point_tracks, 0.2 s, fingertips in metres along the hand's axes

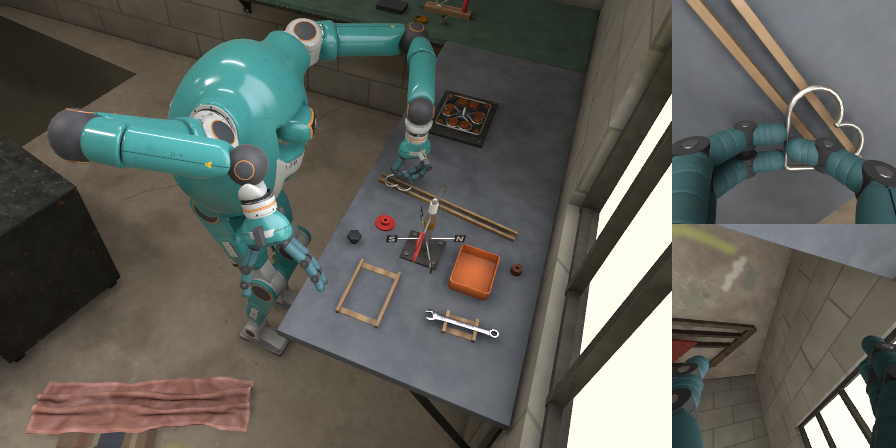R -99 114 962, 22 91 34, 96 -14 -24, 126, tips 0 -75 146, 12 74 147, -12 74 147. L 216 -137 1517, -1 66 75, -96 19 -18, 0, tips 0 10 129, 12 -6 131, -12 -6 130. Base. Camera 1075, 2 -66 -75
0: (264.4, 225.5, 0.921)
1: (245.5, 289.0, 0.979)
2: (319.2, 279.9, 0.945)
3 thumb: (0.000, -0.075, 0.146)
4 index: (0.012, 0.074, 0.147)
5 middle: (-0.012, 0.074, 0.147)
10: (413.8, 144.6, 1.427)
11: (405.5, 176.9, 1.515)
12: (411.9, 175.7, 1.519)
13 thumb: (0.000, 0.010, 0.129)
14 index: (0.012, -0.006, 0.131)
15 middle: (-0.012, -0.006, 0.130)
base: (0.000, 0.000, 0.000)

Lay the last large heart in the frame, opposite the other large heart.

0: (264.5, 225.6, 0.921)
1: (245.5, 289.1, 0.979)
2: (319.2, 279.9, 0.945)
10: (414.3, 140.1, 1.415)
11: (405.8, 172.9, 1.503)
12: (412.3, 171.7, 1.507)
13 thumb: (0.000, 0.004, 0.125)
14 index: (0.012, -0.001, 0.129)
15 middle: (-0.012, -0.001, 0.128)
